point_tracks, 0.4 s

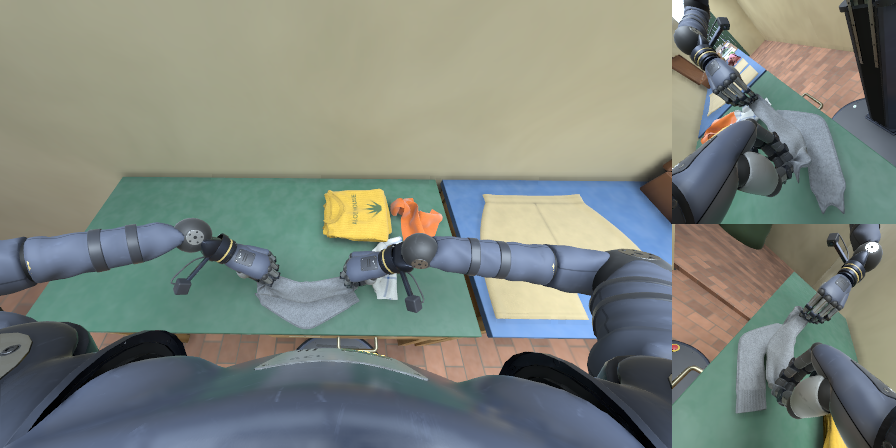R 54 164 613, -7 53 85, -100 -6 -4, 0, tips 16 45 122, 20 58 126, 4 55 124, -13 52 122, -28 54 110. L -197 156 617, 4 54 84, -98 -14 13, 0, tips 17 -45 121, 21 -60 125, 4 -57 124, -12 -54 122, -27 -56 110. Base. Head 3 58. Camera 1530, 0 -53 -85
0: (362.3, 267.2, 0.511)
1: (358.4, 283.1, 0.613)
2: (351.1, 282.8, 0.612)
3: (0.016, 0.045, 0.122)
4: (0.020, 0.058, 0.126)
5: (0.004, 0.055, 0.124)
6: (-0.013, 0.052, 0.122)
7: (-0.028, 0.054, 0.110)
10: (247.4, 262.6, 0.516)
11: (260.0, 278.9, 0.618)
12: (266.8, 280.2, 0.616)
13: (0.017, -0.045, 0.121)
14: (0.021, -0.060, 0.125)
15: (0.004, -0.057, 0.124)
16: (-0.012, -0.054, 0.122)
17: (-0.027, -0.056, 0.110)
base: (0.000, 0.000, 0.000)
head: (0.052, 1.014)

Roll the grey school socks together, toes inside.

0: (363.4, 282.2, 0.489)
1: (359.1, 296.1, 0.591)
2: (351.6, 295.8, 0.590)
3: (0.017, 0.059, 0.116)
4: (0.020, 0.045, 0.121)
5: (0.004, 0.054, 0.123)
10: (242.3, 277.9, 0.493)
11: (256.2, 292.2, 0.595)
12: (263.3, 293.6, 0.592)
13: (0.018, -0.056, 0.116)
14: (0.020, -0.049, 0.121)
15: (0.004, -0.054, 0.123)
16: (-0.012, -0.055, 0.122)
base: (0.000, 0.000, -0.001)
head: (0.049, 1.014)
